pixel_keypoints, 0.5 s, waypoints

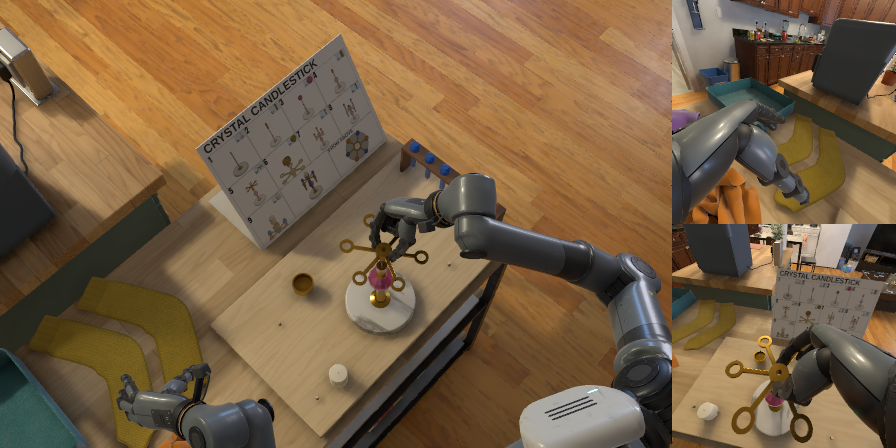R 92 43 1293, -29 76 58, -60 -62 51, 13, tips 16 26 123, 25 64 125, 6 45 63, -13 42 57. L -313 275 1241, -13 -26 96, 97 -21 8, 96, tips 17 13 122, 29 -106 123, 6 -107 125, -18 -107 121. Camera 2229, -4 -47 -88

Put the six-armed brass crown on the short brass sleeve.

R569462500551542502544532497t502514496i499487495m500500500r500499501 L316781500m500500500
